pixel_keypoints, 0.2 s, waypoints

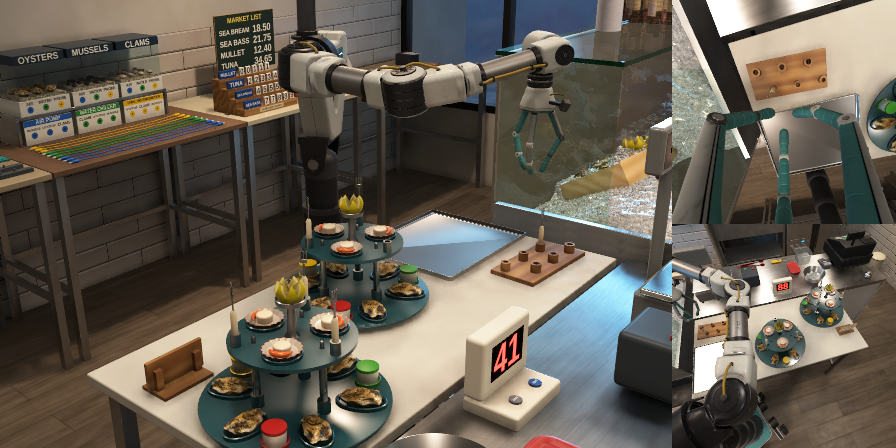R 485 -139 1957, 1 93 36, -100 4 -7, 32, tips 0 -22 200, 19 11 199, -19 11 199. Base. Camera 820, -2 -93 -36

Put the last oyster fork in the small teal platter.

R709392519716459520695462517i500500500m500500500 B500500500
